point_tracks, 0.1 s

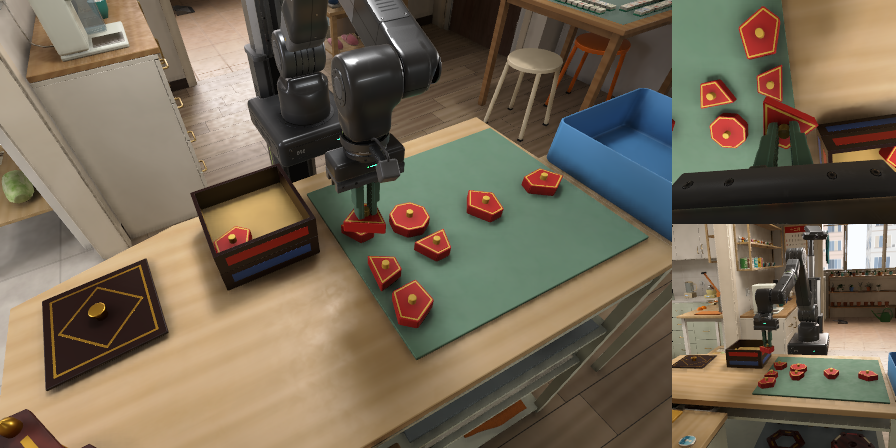R 50 -26 652, 7 69 72, -92 32 -22, 12. Base. Camera 616, -6 -69 -72
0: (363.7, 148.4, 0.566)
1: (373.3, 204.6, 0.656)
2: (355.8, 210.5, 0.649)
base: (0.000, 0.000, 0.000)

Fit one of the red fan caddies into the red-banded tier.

0: (330.5, 146.0, 0.572)
1: (340.3, 202.9, 0.662)
2: (330.2, 207.5, 0.655)
